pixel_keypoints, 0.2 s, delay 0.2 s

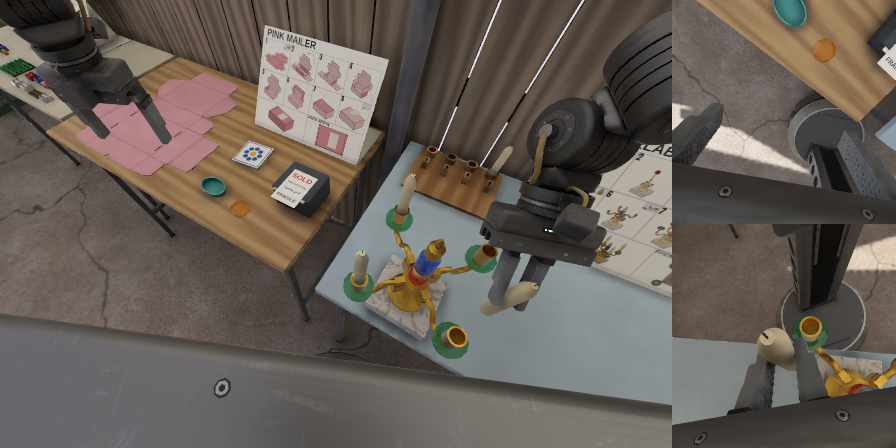R 233 99 367, -15 92 35, -97 -21 13, 20. L -366 -164 487, 0 54 84, 99 10 -7, 110. Base. Camera 634, 0 -54 -84

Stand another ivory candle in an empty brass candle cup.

R700493493671619497655613491 L244260500 B500500500
